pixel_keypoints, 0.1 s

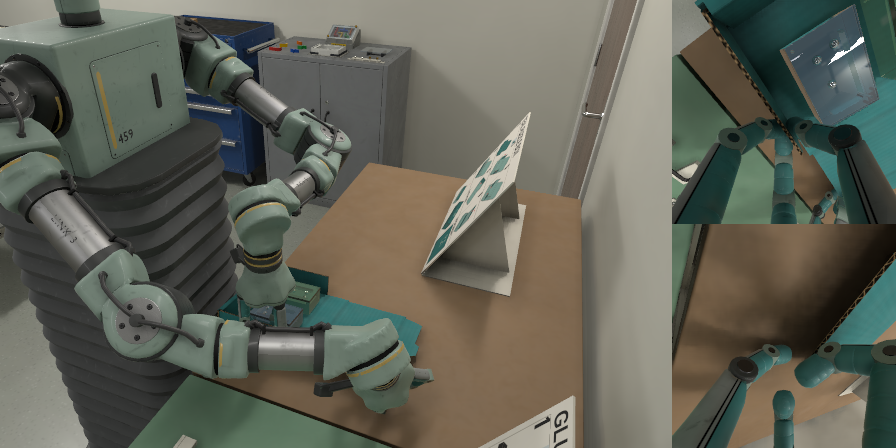R 88 278 828, 18 49 85, 32 -85 42, 10, tips 0 0 146, 17 9 108, -17 10 109. L -115 188 867, -1 85 53, 37 -49 79, 0, tips 0 11 146, 5 -3 145, -5 -3 145. Base. Camera 688, 1 -85 -53

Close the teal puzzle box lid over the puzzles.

R550706527554748523560718525t500500501i500500501m500500500 L429579499441645515427675485t500474482i470518472m530518471 B500500500
